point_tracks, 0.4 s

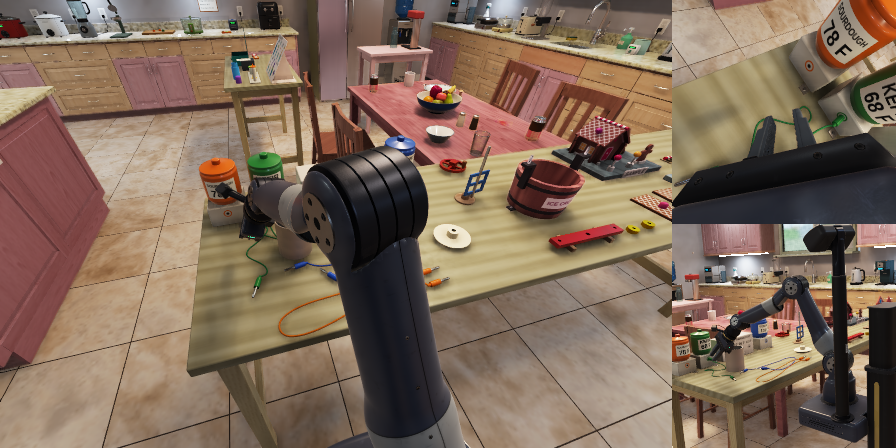R -233 5 760, -46 27 85, 8 -94 34, 27. Base. Head -14 40. Camera 588, 0 -77 -64
0: (256.4, 211.0, 0.659)
1: (244.3, 233.7, 0.752)
2: (247.5, 216.7, 0.768)
base: (0.000, 0.000, 0.000)
head: (-0.246, 0.694)

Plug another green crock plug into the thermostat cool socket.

0: (260.6, 207.1, 0.661)
1: (244.5, 238.2, 0.737)
2: (243.2, 221.6, 0.756)
head: (-0.249, 0.694)
